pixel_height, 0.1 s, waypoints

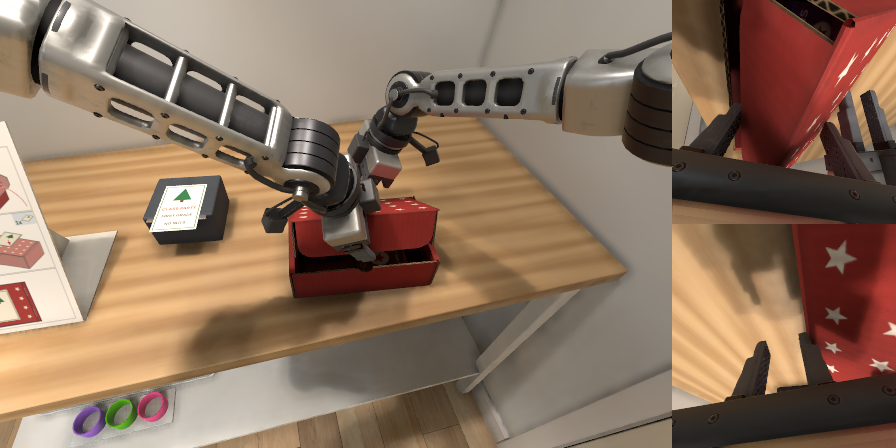R 32 413 455, -38 93 3, 11 8 -99, 33. L 42 375 331, 34 87 35, -10 -33 94, 85. Base. Head -5 48. Camera 484, 0 74 67, 100 0 0

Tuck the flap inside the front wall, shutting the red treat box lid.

R352192070499500500501 L361226107499500500502 B499500499 E502500
